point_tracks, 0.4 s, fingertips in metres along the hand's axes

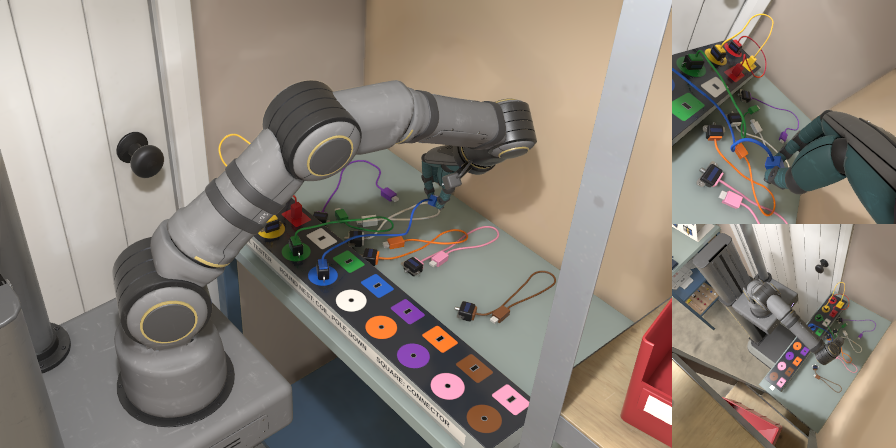R 151 -38 1350, -4 76 65, -53 -57 63, 1, tips 13 30 105, 13 49 106, 6 38 53. Base. Camera 1838, 1 -76 -65
0: (444.3, 132.2, 1.272)
1: (439.3, 201.6, 1.343)
2: (430.9, 193.9, 1.357)
3 thumb: (0.013, 0.030, 0.105)
4 index: (0.013, 0.049, 0.106)
5 middle: (0.006, 0.038, 0.053)
base: (0.000, 0.000, 0.000)

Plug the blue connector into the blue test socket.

0: (441.0, 132.4, 1.256)
1: (417.0, 209.1, 1.303)
2: (408.3, 201.7, 1.316)
3 thumb: (0.014, 0.042, 0.101)
4 index: (0.015, 0.038, 0.102)
